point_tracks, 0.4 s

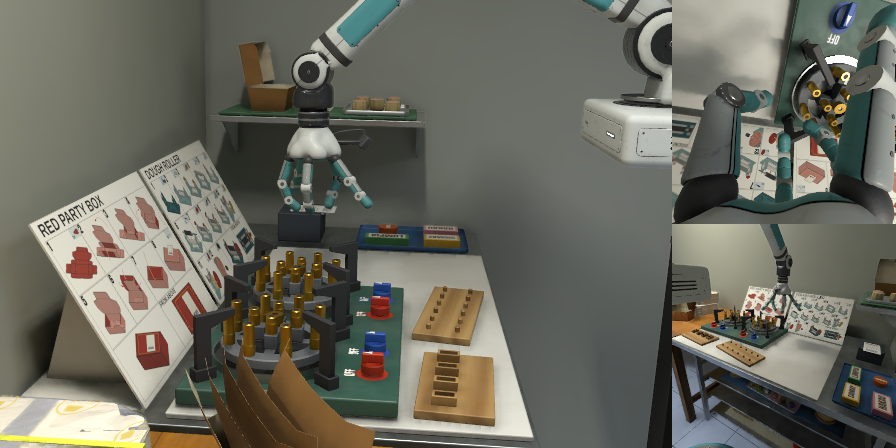R -41 -39 1538, 1 98 21, -74 15 -65, 52, tips 0 -35 147, 110 -36 132, 20 27 146, -20 28 146, -109 -35 133. Base. Camera 525, 2 -97 -24
0: (312.9, 140.8, 1.512)
1: (327.7, 200.6, 1.561)
2: (299.2, 205.5, 1.514)
3: (0.000, -0.035, 0.147)
4: (0.110, -0.036, 0.132)
5: (0.020, 0.027, 0.146)
6: (-0.020, 0.028, 0.146)
7: (-0.109, -0.035, 0.133)
base: (0.000, 0.000, 0.000)

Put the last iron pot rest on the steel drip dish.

0: (364.2, 133.4, 1.537)
1: (382.9, 191.2, 1.599)
2: (343.5, 198.1, 1.529)
3: (0.000, -0.053, 0.147)
4: (0.113, -0.037, 0.128)
5: (0.031, 0.043, 0.146)
6: (-0.031, 0.043, 0.146)
7: (-0.113, -0.036, 0.129)
